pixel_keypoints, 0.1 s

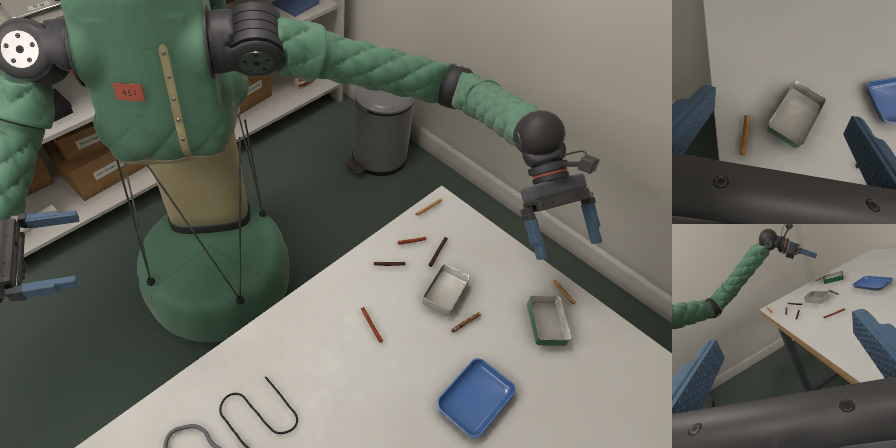R -411 38 860, 96 -15 22, 24 81 -53, 110. L 423 38 1013, 25 97 -3, -94 23 -27, 110. Camera 949, 0 -63 -77

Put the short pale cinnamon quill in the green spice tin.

R151554500235485500234590500 L714453519704559526758528526
